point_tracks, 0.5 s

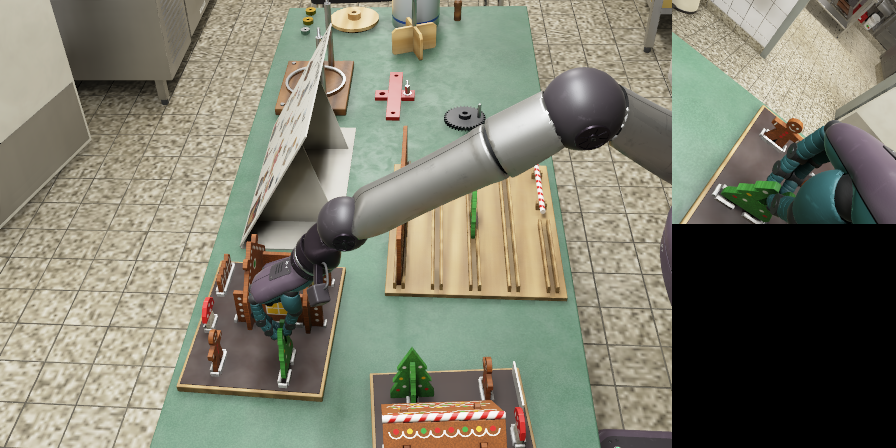R -87 162 1280, 8 74 66, -99 -1 13, 1, tips 15 38 125, 24 55 125, 6 54 126, -10 43 56, -22 42 51. Base. Camera 1058, -6 -76 -64
0: (269.4, 273.1, 1.201)
1: (286.1, 327.5, 1.279)
2: (272.7, 327.2, 1.282)
3: (0.015, 0.038, 0.125)
4: (0.024, 0.055, 0.125)
5: (0.006, 0.054, 0.126)
6: (-0.010, 0.043, 0.056)
7: (-0.022, 0.042, 0.051)
base: (0.000, 0.000, 0.000)

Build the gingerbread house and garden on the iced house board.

0: (270.3, 281.6, 1.211)
1: (286.5, 334.6, 1.290)
2: (273.9, 334.3, 1.292)
3: (0.015, 0.053, 0.120)
4: (0.022, 0.048, 0.123)
5: (0.005, 0.046, 0.122)
6: (-0.011, 0.044, 0.055)
7: (-0.021, 0.041, 0.051)
